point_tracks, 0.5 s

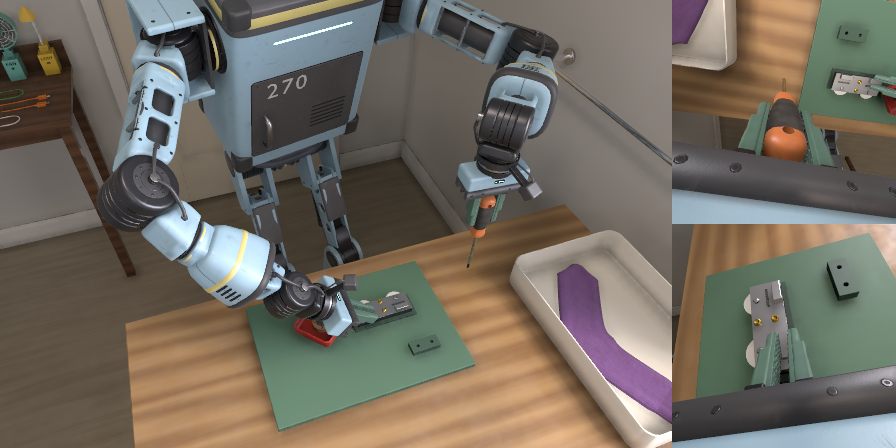R 67 183 1072, 73 27 63, 33 67 -66, 10. L 271 -15 982, 1 69 73, -97 18 -16, 31. Base. Camera 942, -1 -70 -72
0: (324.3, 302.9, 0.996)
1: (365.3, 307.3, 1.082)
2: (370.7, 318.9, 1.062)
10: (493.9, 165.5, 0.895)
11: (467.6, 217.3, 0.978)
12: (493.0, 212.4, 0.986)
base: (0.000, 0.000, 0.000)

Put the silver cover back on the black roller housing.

0: (324.1, 303.0, 0.996)
1: (366.0, 309.2, 1.078)
2: (369.6, 317.0, 1.065)
10: (470.3, 171.0, 0.891)
11: (453.7, 221.0, 0.976)
12: (463.9, 219.1, 0.979)
